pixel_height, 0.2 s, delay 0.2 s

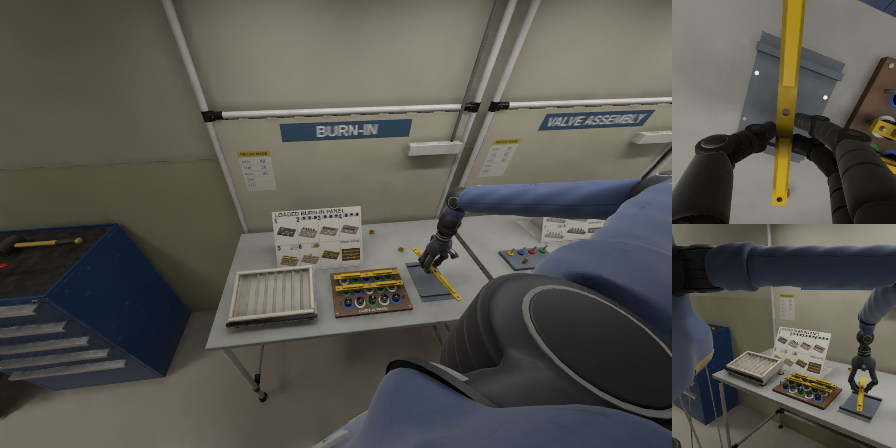R 429 802 658, 0 100 0, -93 0 -37, 16, tips 0 -19 176, 15 20 178, -15 19 177. Base. Camera 889, 0 64 77, 100 1 0

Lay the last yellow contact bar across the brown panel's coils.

R417270094499465500485t500516493i500487495m500488496 B500500500
